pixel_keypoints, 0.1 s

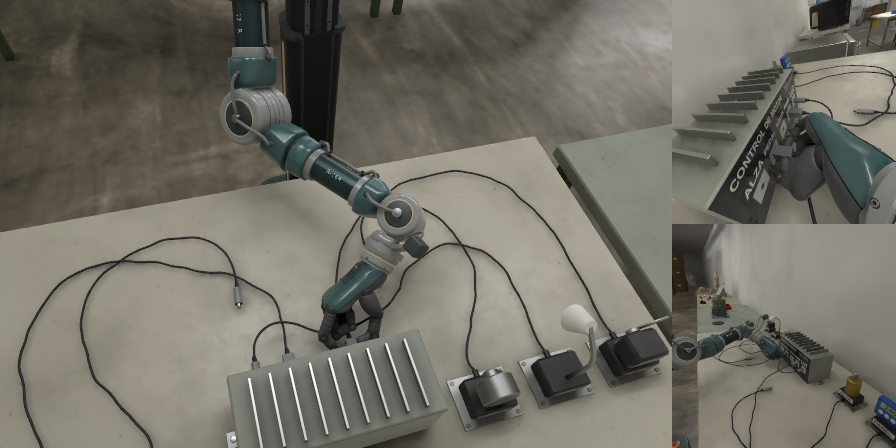R 27 199 783, 11 98 15, -97 14 -20, 4, tips 14 34 105, 18 63 109, 7 45 62, -11 43 56, -22 42 51. Base. Camera 807, 6 -54 -84

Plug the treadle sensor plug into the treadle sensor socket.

R510588487525698485513703486t507527480i508470477r500500500l500500500
